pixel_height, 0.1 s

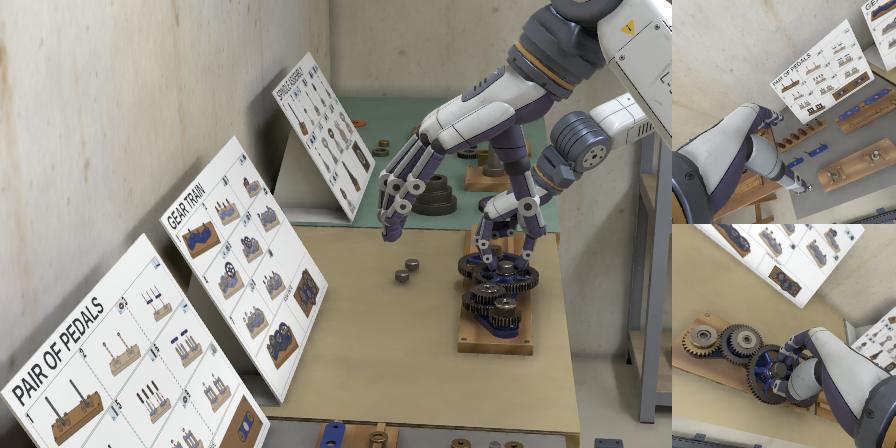R 258 641 1637, 1 100 1, -97 1 24, 28, tips 15 25 124, 24 68 125, 6 69 125, -10 41 62, -22 40 58. L 102 309 880, 0 100 0, 99 0 -14, 96, tips 15 12 123, 21 -106 124, 4 -106 125, -13 -107 122, -28 -104 102. Base. Camera 727, -1 33 94, 100 2 0

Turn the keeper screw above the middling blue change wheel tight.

R506260085499464500501t500500500i500499500m500500500r500500502l500500501 L464222417 B500500500
